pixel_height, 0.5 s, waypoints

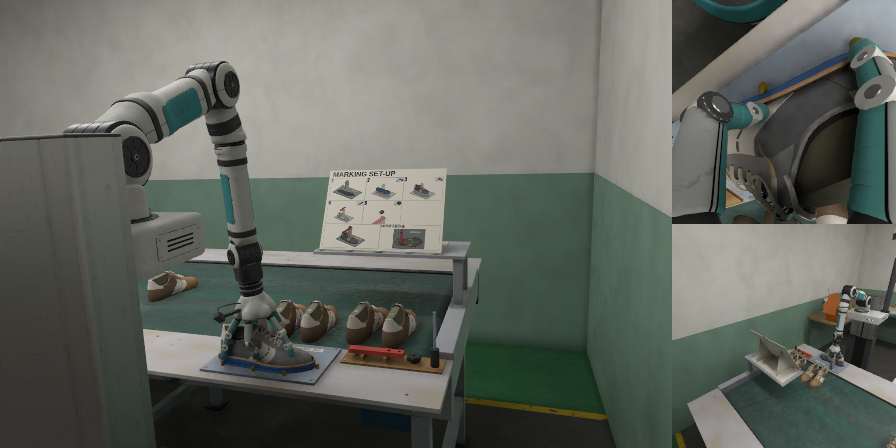R -214 529 1239, 10 100 1, 27 -4 96, 52, tips 0 -37 145, 92 -32 143, 17 26 145, -21 27 145, -91 -30 144. Base. Camera 578, -1 17 99, 100 5 0

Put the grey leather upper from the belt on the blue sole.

R261347050500500500485t500525487i498502502m499480492r504485494l502501501 B500500500
